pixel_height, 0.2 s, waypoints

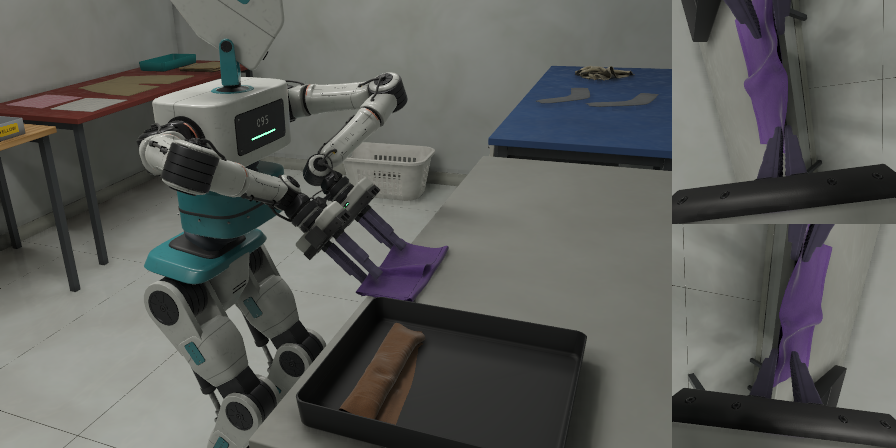R 47 646 1276, 70 64 -32, 58 -77 -27, 22. L 116 645 1423, 69 64 -32, -58 77 27, 5. Base. Camera 661, -2 38 93, 100 4 0

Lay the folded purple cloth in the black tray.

R369277011500500500484 L396248010500500500497 B500500500
